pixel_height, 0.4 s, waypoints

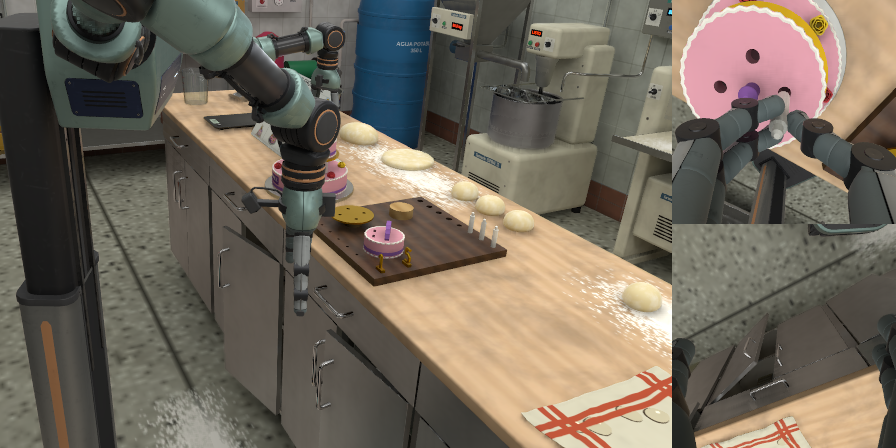R -27 460 815, 0 100 0, -8 0 100, 126, tips 0 -75 146, 12 74 147, -12 74 147. L -10 493 1838, -3 100 6, 85 6 -52, 0, tips 0 9 145, 12 -8 147, -12 -8 146. Base. Camera 727, 2 41 91, 100 -6 0

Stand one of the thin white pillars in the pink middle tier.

R298276267 L322120222500499501500t500491496i500507497m500506498 B500500500
